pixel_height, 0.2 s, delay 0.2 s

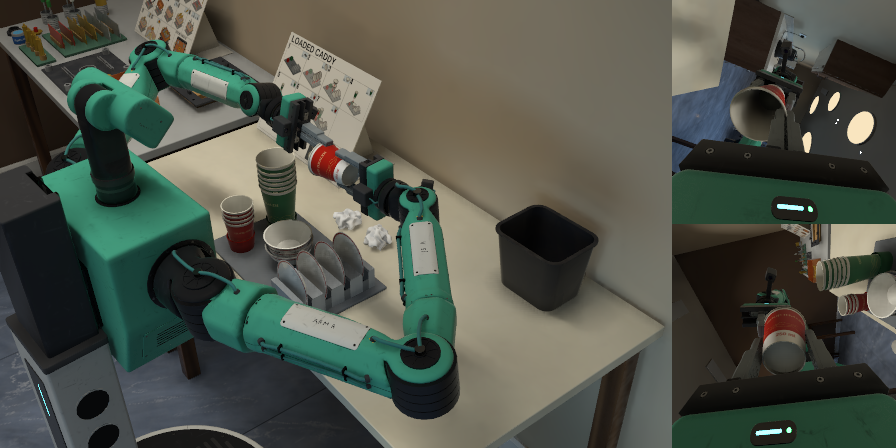R -23 850 1351, -65 1 76, 0 100 0, 57. L -58 819 1396, 66 12 -74, 21 -98 3, 2. Camera 1191, -3 59 81, 100 5 0

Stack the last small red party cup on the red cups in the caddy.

R343168342500500500536 L324144372500500500498
